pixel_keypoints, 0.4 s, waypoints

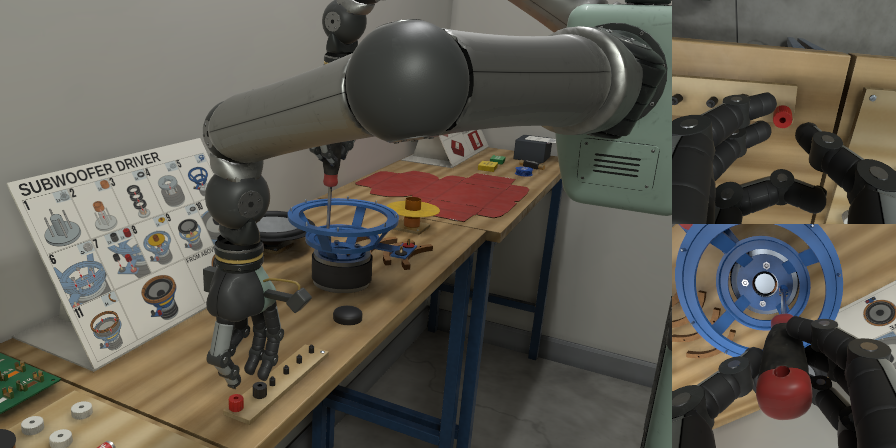R -7 -134 1214, -9 92 37, -82 14 -55, 26, tips 0 -23 145, 23 11 148, 0 21 146, -23 10 148. L -123 189 855, -2 95 31, -48 26 -84, 18, tips 0 18 145, 23 -15 147, 0 -17 146, -23 20 108. Base. Camera 1380, 3 -95 -32

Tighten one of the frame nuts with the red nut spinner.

R496298497503395485487392513t500512496i500500500m500481493r500500500 L404588500398723503413705498t500500500i500500500m500500500r500500500 B500500500
